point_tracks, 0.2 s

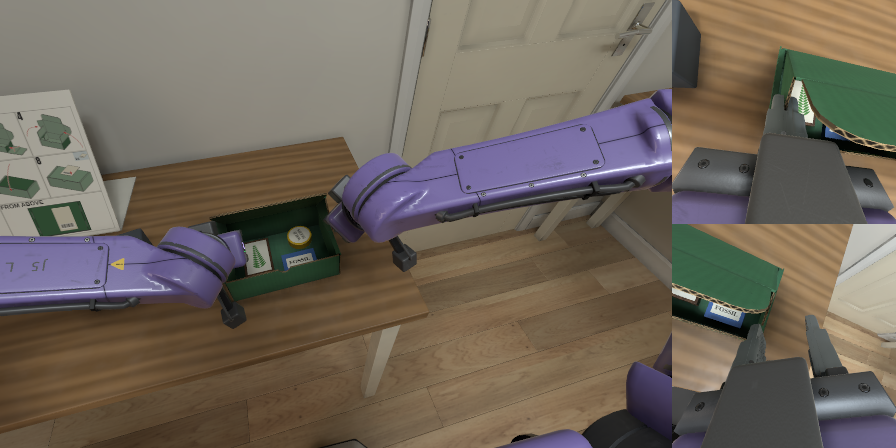R 17 -22 541, -18 2 98, 67 -73 14, 47. L -197 40 549, -19 -4 98, 95 -24 18, 3. Base. Camera 571, 0 -65 -76
0: (363.8, 204.5, 0.423)
1: (331.6, 224.4, 0.536)
2: (357.8, 196.0, 0.545)
10: (205.8, 256.1, 0.431)
11: (226.9, 244.6, 0.551)
12: (213.4, 248.0, 0.547)
base: (0.000, 0.000, 0.000)

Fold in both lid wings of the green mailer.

0: (364.6, 191.2, 0.423)
1: (340.0, 221.6, 0.539)
2: (351.5, 178.9, 0.544)
10: (205.6, 256.0, 0.431)
11: (227.7, 244.4, 0.551)
12: (212.6, 248.2, 0.547)
